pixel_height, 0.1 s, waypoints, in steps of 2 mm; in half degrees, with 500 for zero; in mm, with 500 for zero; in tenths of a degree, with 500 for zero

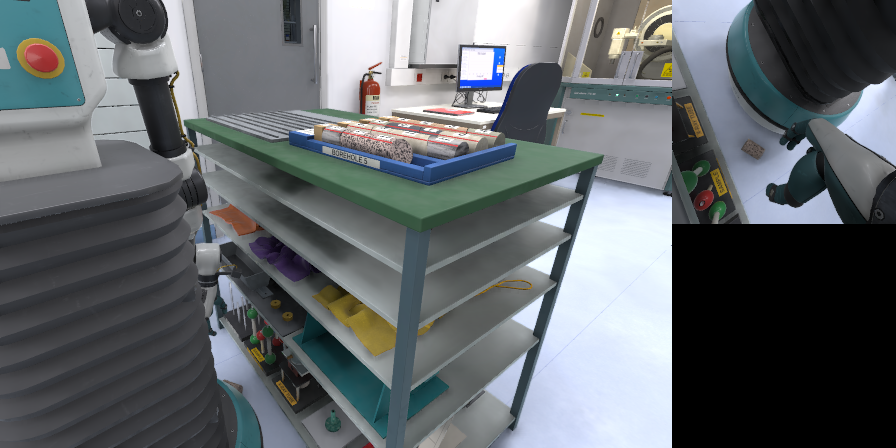R -364 740 898, 14 92 36, -33 39 -86, 60, tips 15 10 124, 24 84 125, 6 84 125, -10 40 66, -21 39 59. Base. Camera 1060, 0 41 91, 100 -1 0

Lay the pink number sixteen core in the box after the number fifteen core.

R217320160500499500501t501500500m500500501r500501500l500500500 B500500500
